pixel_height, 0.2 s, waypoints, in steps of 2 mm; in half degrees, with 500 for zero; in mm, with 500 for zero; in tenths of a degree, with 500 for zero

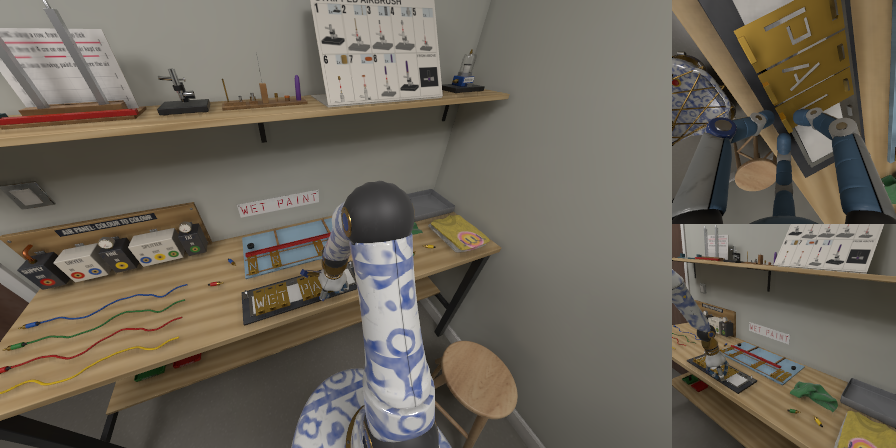R -18 693 493, -7 97 24, 56 -16 81, 26, tips 0 -21 146, 19 10 147, -18 10 146. Base. Camera 1577, 0 62 78, 100 0 0

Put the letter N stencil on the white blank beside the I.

R329286450500500500501t500500500i500500500m499500500 B500500500
